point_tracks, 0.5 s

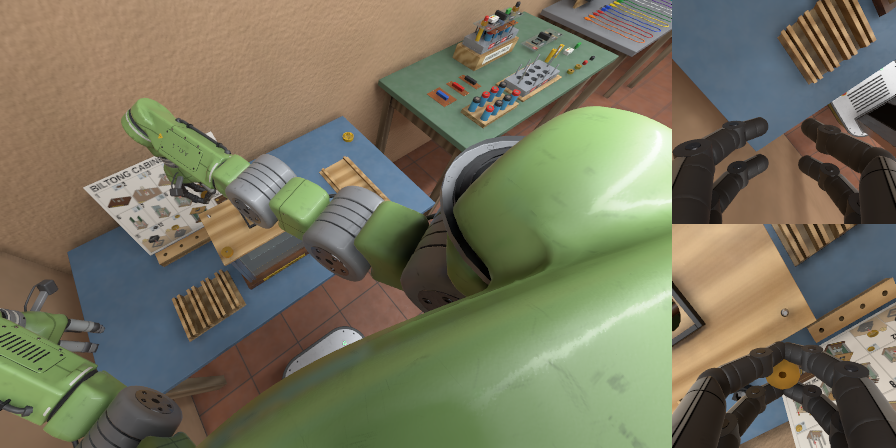R -374 -83 754, 0 48 88, -100 7 -4, 0, tips 19 -3 145, 18 4 145, -18 5 146, -18 -7 146. L -541 245 563, 0 47 88, 100 3 -1, 28, tips 19 22 147, 18 -22 146, -18 -22 147, -18 21 146. Base. Camera 1671, 0 -47 -88
0: (183.2, 166.0, 0.649)
1: (208.1, 193.7, 0.755)
2: (201.0, 194.1, 0.754)
3: (0.019, -0.003, 0.145)
4: (0.018, 0.004, 0.145)
5: (-0.018, 0.005, 0.146)
6: (-0.018, -0.007, 0.146)
10: (24.2, 330.9, 0.458)
11: (93.4, 337.6, 0.563)
12: (71.5, 336.9, 0.564)
13: (0.019, 0.022, 0.147)
14: (0.018, -0.022, 0.146)
15: (-0.018, -0.022, 0.147)
16: (-0.018, 0.021, 0.146)
base: (0.000, 0.000, 0.000)

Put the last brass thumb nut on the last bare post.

0: (183.1, 167.7, 0.654)
1: (207.8, 194.9, 0.760)
2: (200.7, 195.3, 0.759)
3: (0.018, 0.003, 0.142)
4: (0.018, -0.008, 0.139)
5: (-0.018, -0.007, 0.140)
6: (-0.018, 0.007, 0.139)
10: (24.1, 331.2, 0.457)
11: (93.4, 337.8, 0.562)
12: (71.5, 337.1, 0.563)
16: (-0.018, 0.022, 0.146)
